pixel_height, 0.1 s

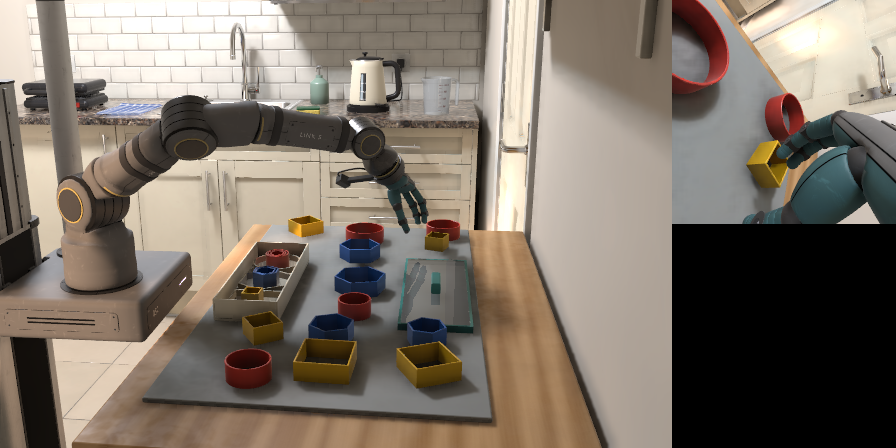R 146 414 1399, 31 94 -17, 49 0 87, 54, tips 13 6 104, 18 72 105, 4 73 105. Base. Camera 487, 0 28 96, 100 1 0

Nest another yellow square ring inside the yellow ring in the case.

R433221065496497493500t500500500i500499500m500499500 B500500500
